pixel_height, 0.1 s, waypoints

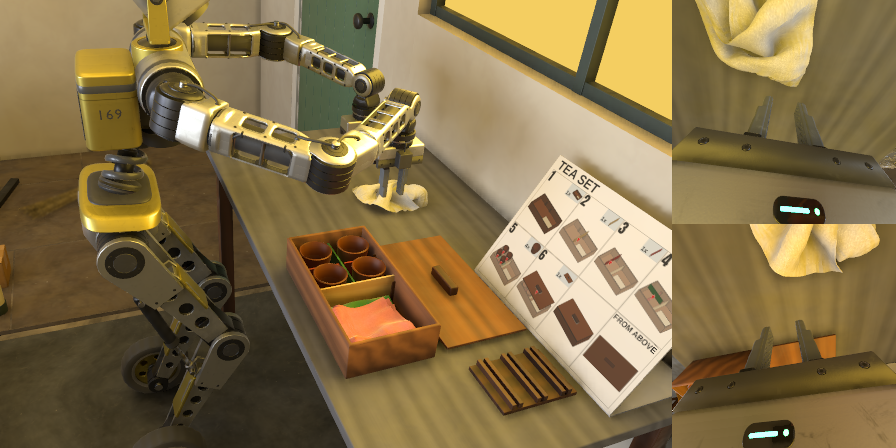R 175 700 1264, 0 100 0, 93 0 36, 33. L 112 723 1449, 0 100 0, -93 0 -36, 32. Base. Camera 803, 4 53 84, 100 -7 0

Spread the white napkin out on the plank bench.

R390189102500500500500 L360163073500501499500 B500500500
